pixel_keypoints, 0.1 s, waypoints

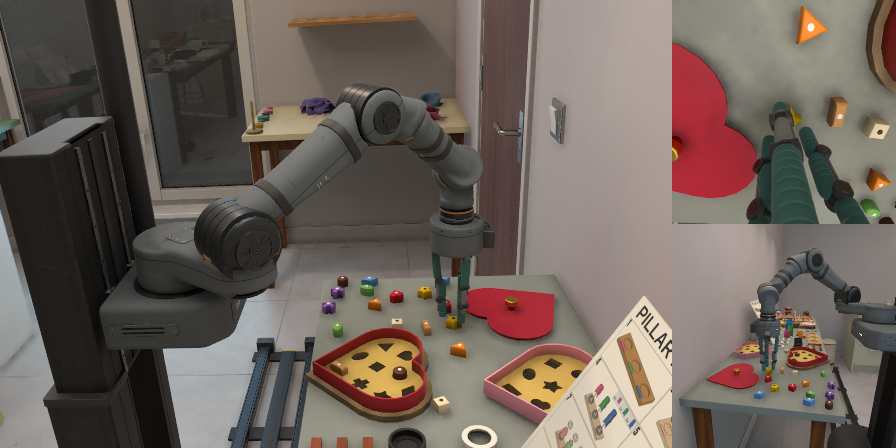R 238 173 1282, 6 92 38, -63 33 -70, 32. Base. Camera 696, -6 -92 -38

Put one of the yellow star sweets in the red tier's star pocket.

R618554504623626503610642503 B500500500
